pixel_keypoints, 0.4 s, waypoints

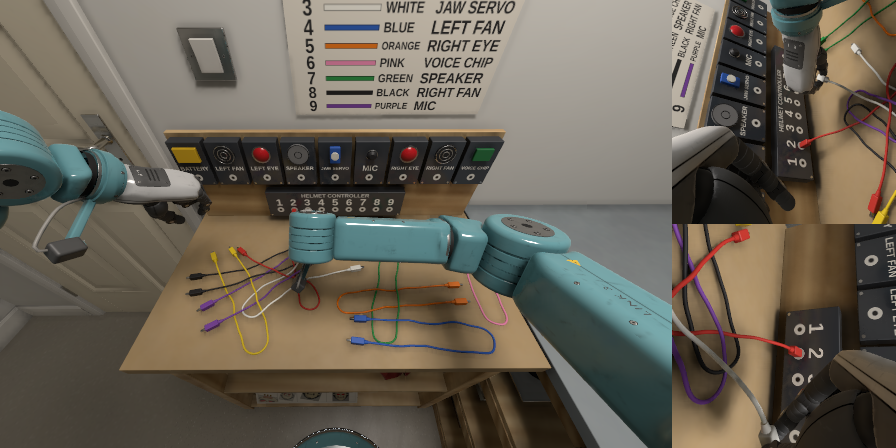R -22 26 557, 46 28 84, -65 -54 53, 0, tips 15 38 124, 16 58 126, 6 36 72. L -268 -18 430, -24 38 89, -82 42 -40, 11, tips 16 -28 124, 15 -65 125, 7 -43 74. Base. Head 0 46. Camera 493, 0 -70 -72

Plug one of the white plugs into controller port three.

R458493493477505531469502517t504527487i506472486m500500499 L328430500347488502361480497t500501500i500500500m500500500 E501500
